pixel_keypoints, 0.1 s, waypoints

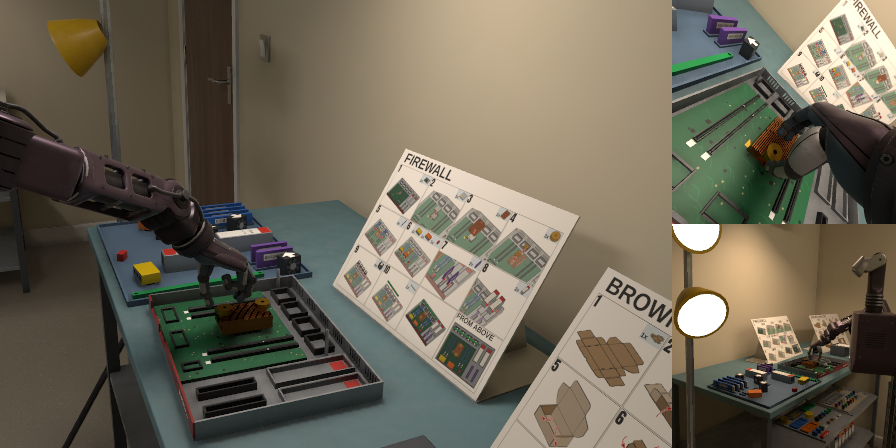R -181 120 1057, -4 94 34, 86 -14 49, 36, tips 12 15 105, 20 64 106, 5 64 105, -9 34 54, -18 33 48. Base. Camera 554, 4 -94 -34

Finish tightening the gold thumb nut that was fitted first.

R387505500370614498405603501t500500500i500501500m500500500r500500502l500500501 B500500500
